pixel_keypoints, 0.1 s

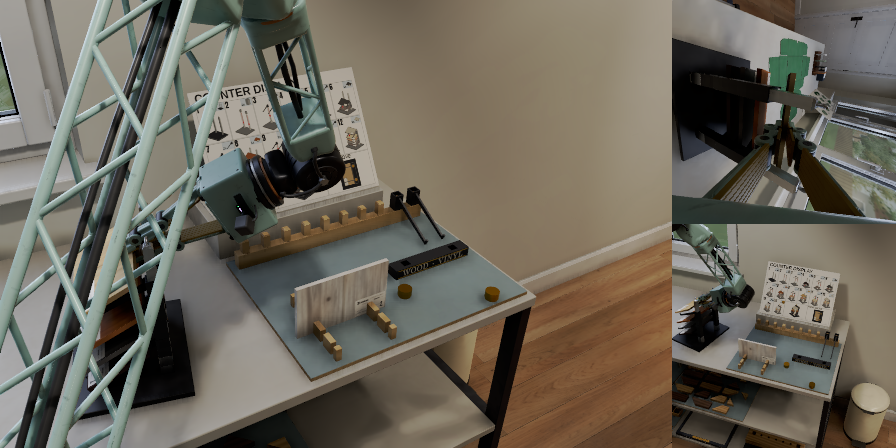R -337 43 1023, -89 44 10, -41 -69 -59, 8. Base. Camera 809, 2 -85 -53

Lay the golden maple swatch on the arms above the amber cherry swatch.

R360492501301545498293533503 B500500500
